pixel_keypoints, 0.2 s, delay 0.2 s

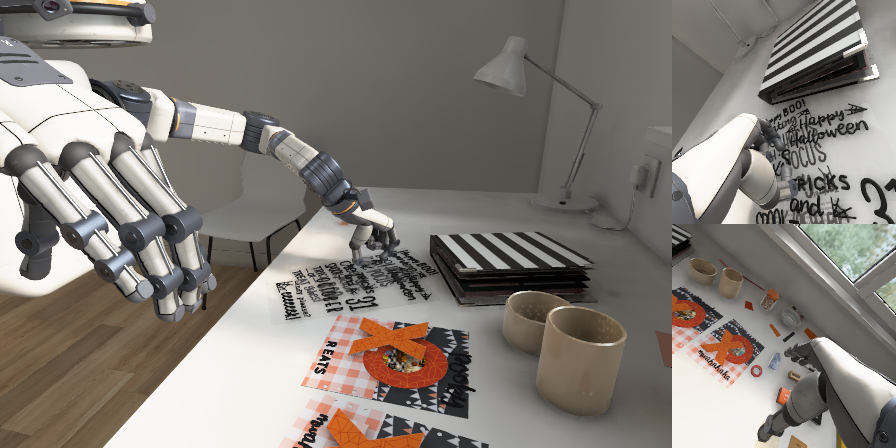R -139 29 258, 3 94 35, 97 6 -24, 96, tips 15 -12 123, 21 106 124, 4 106 125, -13 107 122, -28 104 102. L 76 78 822, 3 94 35, -84 21 -50, 11, tips 17 -28 106, 18 -65 108, 6 -44 67, -10 -42 60, -22 -41 54. Camera 1132, -3 -94 -34

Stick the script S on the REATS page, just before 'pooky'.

R225258499 L543471442537565447548560443t500499499i500503499m500500500r500500500l500500500
